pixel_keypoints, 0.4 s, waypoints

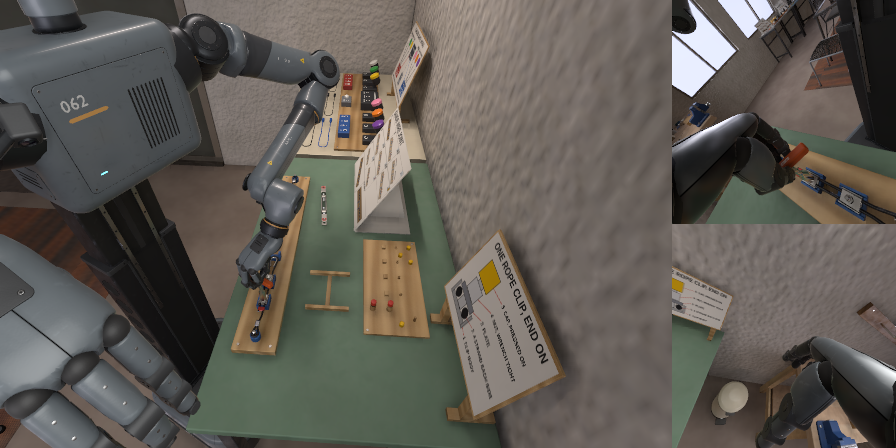R -168 117 255, -2 73 68, 88 33 -34, 96, tips 17 -13 122, 29 106 123, 6 107 125, -18 107 121. L -194 133 825, 0 74 68, 65 -51 56, 9, tips 16 -34 123, 25 -60 125, 6 -58 125, -13 -41 58. Base. Camera 794, 2 -73 -68

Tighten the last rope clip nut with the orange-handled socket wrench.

R183585497236677498335787499 L414528499426577492418579508t504480493i499511496m500509496r500499499 B500500500
